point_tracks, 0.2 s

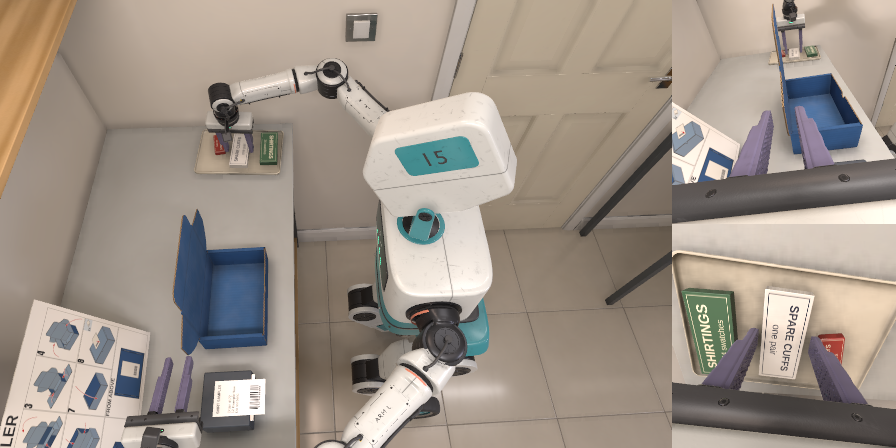R -309 -244 1467, -1 36 93, -100 -3 0, 67. L -322 289 944, -7 -62 78, 100 -6 4, 30. Base. Camera 2005, 1 -52 -86
0: (230.5, 125.4, 1.355)
1: (251.7, 146.8, 1.467)
2: (224.5, 146.0, 1.467)
10: (164.9, 419.9, 0.851)
11: (190.0, 363.1, 0.945)
12: (165.5, 364.7, 0.943)
base: (0.000, 0.000, 0.000)

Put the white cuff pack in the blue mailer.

0: (231.2, 127.8, 1.364)
1: (252.1, 148.9, 1.476)
2: (225.1, 148.1, 1.476)
10: (164.8, 419.8, 0.851)
11: (190.0, 363.0, 0.945)
12: (165.4, 364.7, 0.943)
